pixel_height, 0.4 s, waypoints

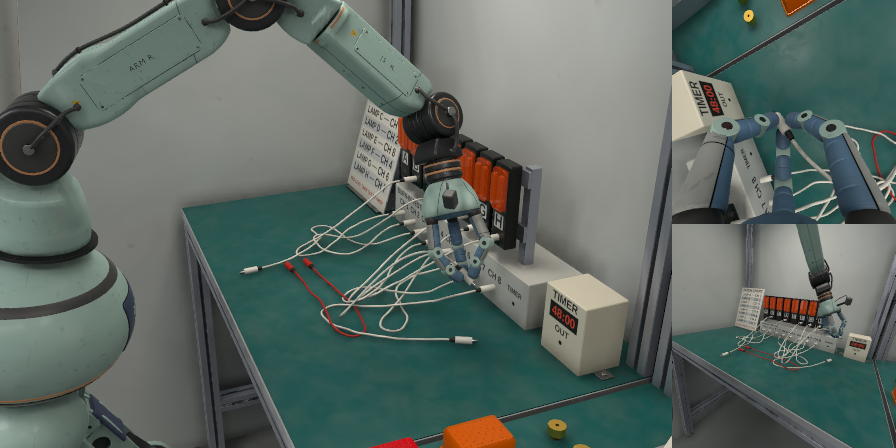R 194 542 1047, 18 88 -43, -78 39 49, 10, tips 0 -15 144, 10 4 146, -11 5 146. Base. Camera 681, -1 40 92, 100 2 0

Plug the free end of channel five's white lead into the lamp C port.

R427231164472462485490t500508496i482493490m517493490
